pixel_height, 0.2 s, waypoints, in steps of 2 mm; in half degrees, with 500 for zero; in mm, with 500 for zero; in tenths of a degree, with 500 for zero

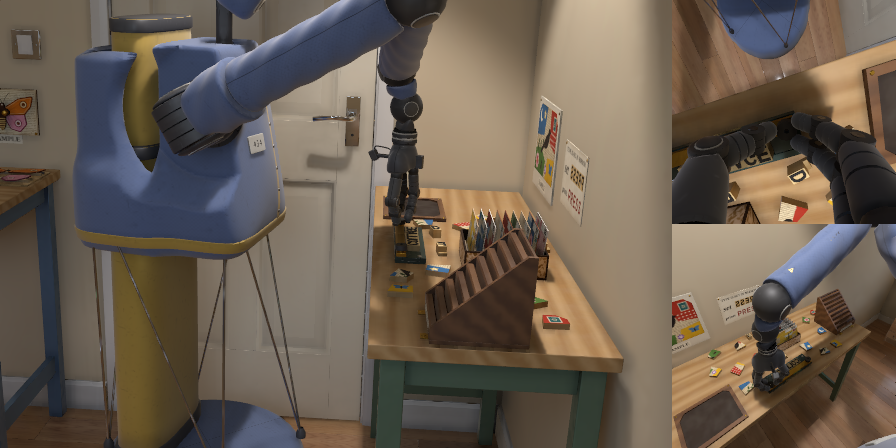R 173 546 1962, -1 100 1, 42 0 91, 17, tips 0 -20 176, 15 18 177, -15 20 178. Base. Camera 1414, 1 28 96, 100 -3 0

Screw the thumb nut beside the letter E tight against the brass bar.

R399205446500501500506t500496499i500503499m500503499 B500500500
